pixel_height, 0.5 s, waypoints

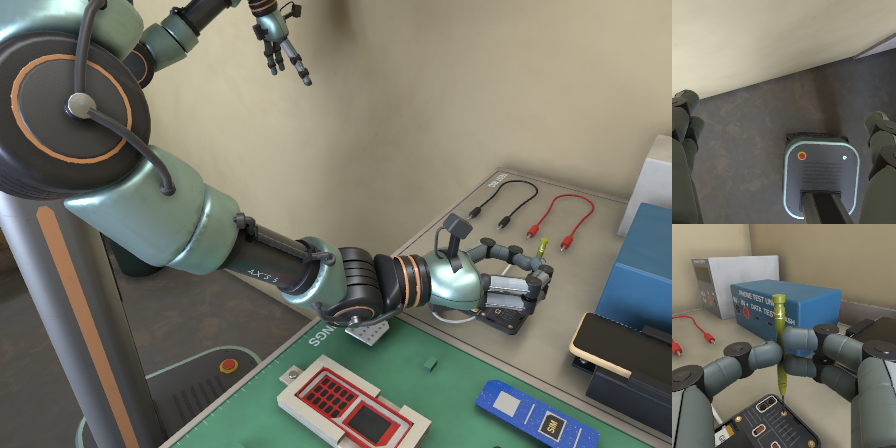R 245 319 435, 98 1 18, 18 -2 -98, 0, tips 0 -10 130, 12 6 131, -12 6 131. L -106 238 1104, 31 93 21, 55 0 -84, 126, tips 0 75 145, 12 -74 147, -12 -74 147. Base. Camera 398, 0 51 86, 100 0 0

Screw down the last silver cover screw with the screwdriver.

R537269077500551501500t500517489i500483487m500481483 L290072161 B500500500
